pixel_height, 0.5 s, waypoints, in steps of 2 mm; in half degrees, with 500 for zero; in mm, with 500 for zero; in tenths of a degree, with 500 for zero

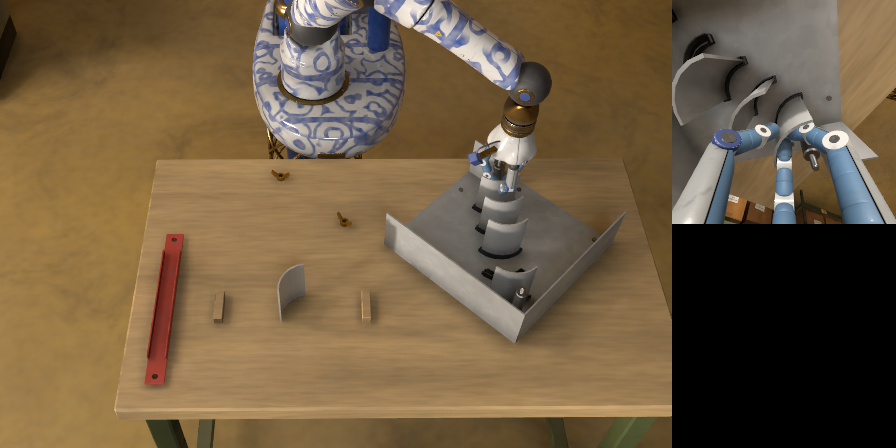R 327 1185 1034, -2 100 0, -4 0 100, 9, tips 0 -15 146, 10 6 145, -9 6 145. Base. Camera 2141, 0 79 62, 100 -1 0

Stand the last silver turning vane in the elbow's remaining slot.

R501179480500500500512t500496501i507504501m493503501 B500500500
